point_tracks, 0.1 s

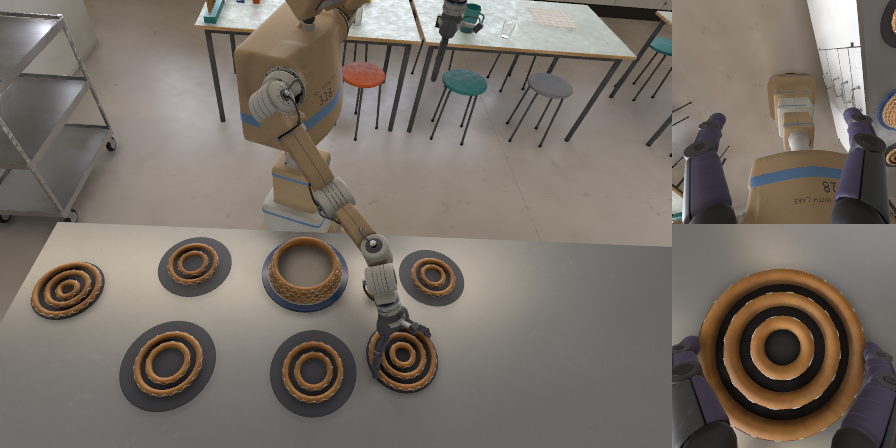R 171 338 1018, 28 89 36, -80 42 -42, 126, tips 0 -92 134, 0 90 136. L 301 -470 1169, -7 64 77, -31 72 -62, 126, tips 0 75 146, 0 -74 147. Base. Camera 994, 8 -63 -77
0: (391.2, 317.4, 0.975)
1: (422.1, 339.6, 1.049)
2: (380.3, 371.7, 0.987)
3: (0.000, -0.092, 0.134)
4: (0.000, 0.090, 0.136)
10: (449.0, 21.3, 1.077)
11: (433.5, 75.2, 1.124)
12: (440.8, 52.0, 1.215)
13: (0.000, 0.075, 0.146)
14: (0.000, -0.074, 0.147)
base: (0.000, 0.000, 0.000)

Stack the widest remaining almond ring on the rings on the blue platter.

0: (392.7, 313.5, 0.960)
1: (423.9, 336.2, 1.034)
2: (381.6, 368.6, 0.973)
3: (0.000, -0.080, 0.141)
4: (0.000, 0.071, 0.145)
10: (449.1, 21.3, 1.077)
11: (433.5, 75.3, 1.123)
12: (440.9, 52.0, 1.214)
